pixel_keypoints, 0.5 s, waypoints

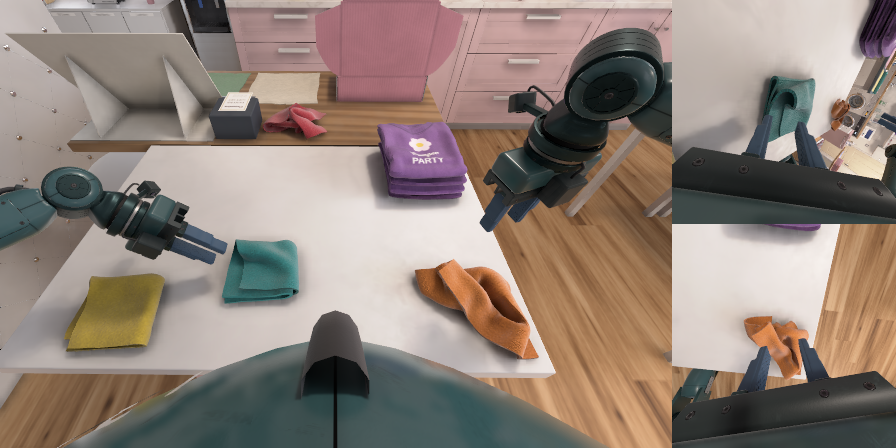R 246 -10 431, 0 59 81, 94 -28 20, 41. L -218 50 521, 72 44 53, 69 -49 -53, 33. Base. Head 0 49. Camera 1288, 0 -66 -75

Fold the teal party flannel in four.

R713394500 L300459419381514458357532452 B500500500
